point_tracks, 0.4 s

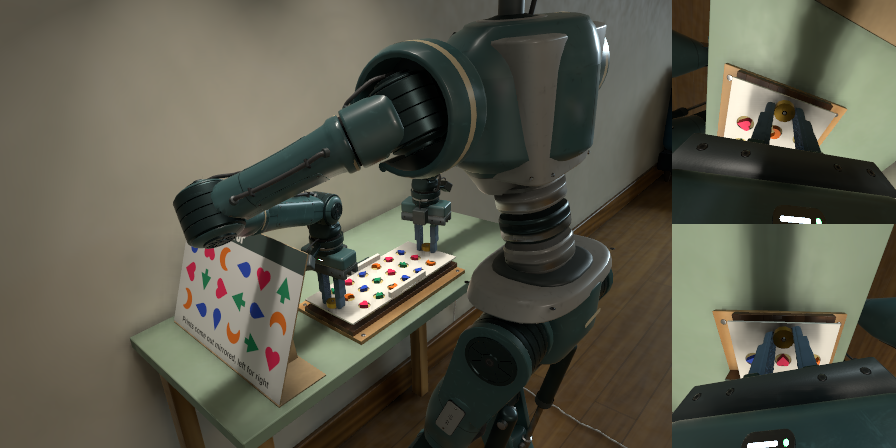R 226 55 1266, 9 91 40, 85 14 -51, 25. L -5 159 1071, 10 91 40, -78 -18 60, 26. Base. Camera 628, -9 -91 -40
0: (424.7, 200.4, 1.218)
1: (417.4, 243.8, 1.277)
2: (434.4, 246.7, 1.254)
10: (326.6, 247.8, 1.023)
11: (324.2, 295.6, 1.085)
12: (341.2, 301.6, 1.057)
base: (0.000, 0.000, 0.000)

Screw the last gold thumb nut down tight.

0: (425.1, 199.9, 1.218)
1: (423.9, 241.9, 1.281)
2: (427.8, 247.6, 1.251)
10: (326.3, 249.1, 1.022)
11: (330.3, 296.3, 1.084)
12: (333.3, 304.0, 1.055)
